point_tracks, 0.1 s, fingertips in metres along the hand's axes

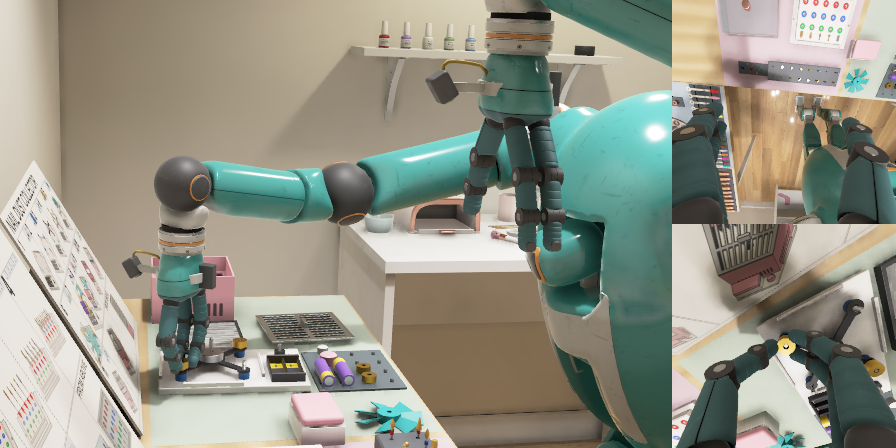R -206 177 1230, -5 98 22, 25 -20 95, 10, tips 0 -14 145, 12 13 146, -12 13 146. L 154 -8 851, -4 98 21, -25 -22 94, 126, tips 0 75 145, 12 -74 147, -12 -74 147. Base. Camera 481, 4 -98 -21
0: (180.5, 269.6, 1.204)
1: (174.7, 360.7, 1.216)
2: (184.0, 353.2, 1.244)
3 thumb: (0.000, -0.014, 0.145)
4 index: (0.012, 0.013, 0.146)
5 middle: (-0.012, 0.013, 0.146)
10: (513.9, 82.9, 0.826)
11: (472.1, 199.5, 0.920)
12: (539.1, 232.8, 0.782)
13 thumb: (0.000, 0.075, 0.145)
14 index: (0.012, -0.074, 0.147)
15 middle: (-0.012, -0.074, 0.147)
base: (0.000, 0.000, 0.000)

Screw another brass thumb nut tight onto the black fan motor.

0: (180.8, 269.5, 1.204)
1: (176.6, 359.4, 1.220)
2: (182.7, 354.4, 1.239)
3 thumb: (0.000, -0.012, 0.144)
4 index: (0.012, 0.010, 0.145)
5 middle: (-0.012, 0.011, 0.146)
10: (514.1, 82.9, 0.826)
11: (472.2, 199.5, 0.920)
12: (539.2, 232.9, 0.782)
